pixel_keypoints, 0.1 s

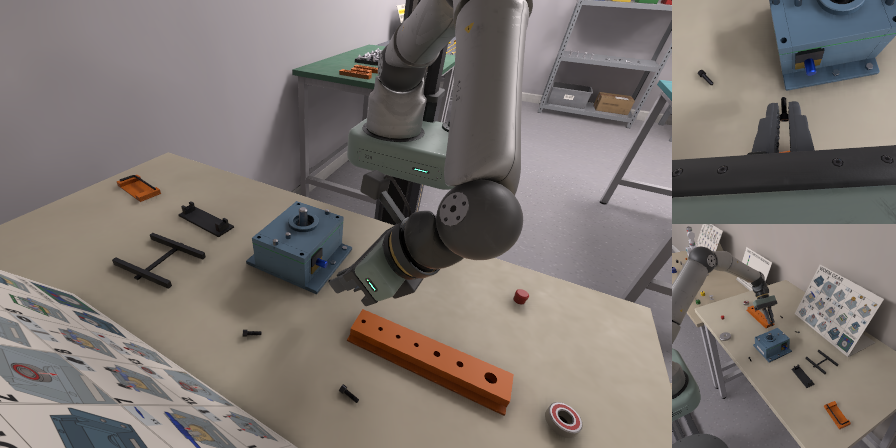R 10 81 501, -57 38 73, 56 -47 68, 9. Base. Camera 421, 4 -81 -59

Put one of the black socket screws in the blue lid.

R547475454492548470500536459 B500500500
